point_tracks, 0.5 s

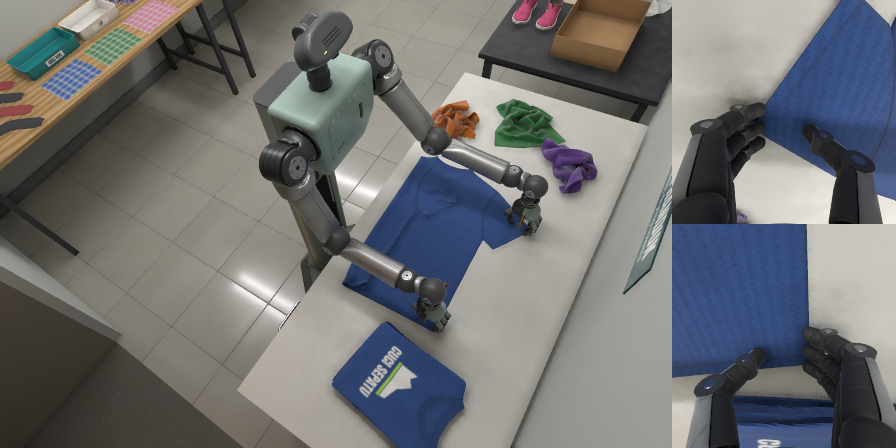R 313 316 1466, 14 52 84, 82 42 -40, 42, tips 0 -31 145, 23 29 146, 0 29 147, -23 29 146. L 674 3 1602, 14 52 84, -83 -41 39, 42, tips 0 31 144, 23 -29 146, 0 -29 147, -23 -29 147. Base. Camera 2266, -14 -52 -84
0: (429.9, 304.4, 1.365)
1: (420.2, 312.7, 1.478)
2: (437.0, 322.1, 1.453)
3: (0.000, -0.031, 0.145)
4: (0.023, 0.029, 0.146)
5: (0.000, 0.029, 0.147)
6: (-0.023, 0.029, 0.146)
10: (526.2, 205.5, 1.501)
11: (510.5, 220.3, 1.614)
12: (527.3, 227.2, 1.590)
13: (0.000, 0.031, 0.144)
14: (0.023, -0.029, 0.146)
15: (0.000, -0.029, 0.147)
16: (-0.023, -0.029, 0.147)
base: (0.000, 0.000, 0.000)

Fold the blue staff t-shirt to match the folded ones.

0: (430.0, 304.7, 1.367)
1: (420.2, 312.9, 1.481)
2: (437.0, 322.4, 1.456)
4: (0.023, 0.028, 0.146)
5: (0.000, 0.030, 0.147)
10: (526.0, 206.2, 1.504)
11: (510.3, 220.9, 1.618)
12: (527.2, 227.8, 1.593)
15: (0.000, -0.030, 0.147)
